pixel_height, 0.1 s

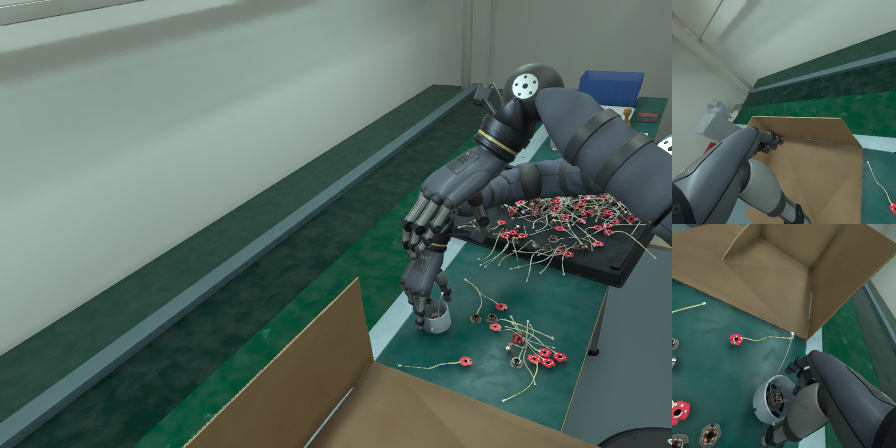R 144 721 885, 18 98 4, -70 16 -69, 59, tips 15 -4 125, 15 97 126, 6 44 74, -10 40 66, -21 39 59. L 125 388 639, 0 100 0, 98 0 20, 96, tips 15 12 123, 21 -106 124, 4 -106 125, -13 -107 122, -28 -104 102. Camera 765, -5 48 87, 100 9 0

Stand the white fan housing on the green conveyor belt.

R433311038500500500499t500500500i500500500m500500500r500500500l500500500 L447235377
